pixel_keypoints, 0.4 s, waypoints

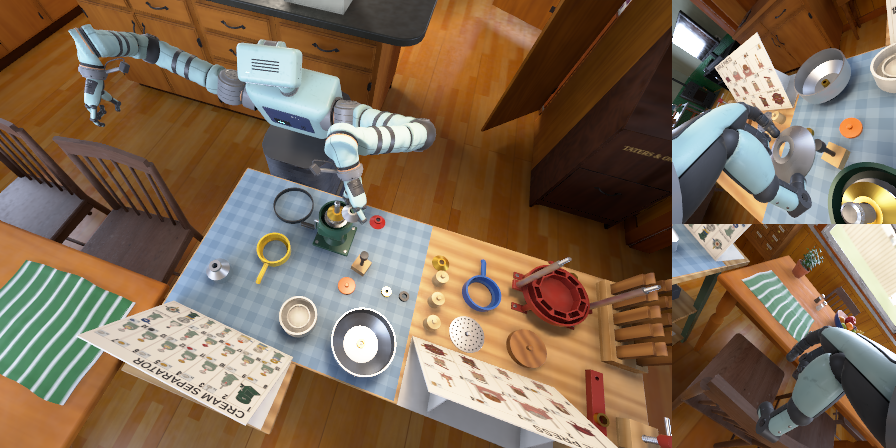R -700 -330 932, -3 46 89, -33 83 -45, 38, tips 13 5 96, 12 74 97, 5 37 62. L 48 -31 826, -3 46 89, -51 -77 39, 33, tips 13 -8 92, 13 -70 92, 5 -37 53. Base. Camera 970, 3 -47 -88

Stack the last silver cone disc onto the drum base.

R248290500281332498271348502t501501499i500500499m500500500 L505427543500455536505472543t500494499i501507499m500500500
